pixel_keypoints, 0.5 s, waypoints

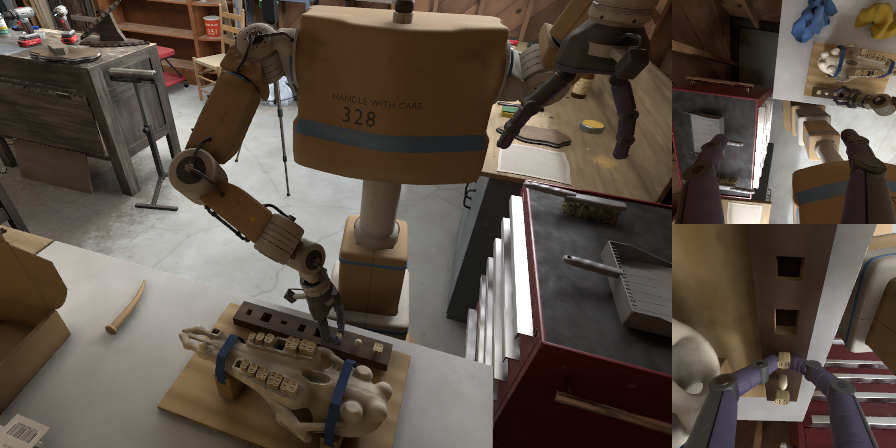R 6 252 895, 30 81 51, 31 -58 75, 9, tips 0 -13 145, 0 12 145. L 303 -106 523, -3 78 62, -99 -11 10, 126, tips 0 75 146, 0 -74 147. Base. Camera 806, 3 -78 -62

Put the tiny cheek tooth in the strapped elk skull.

R481581450497648457500637450t500512496i500483493 L765237500 B500500500
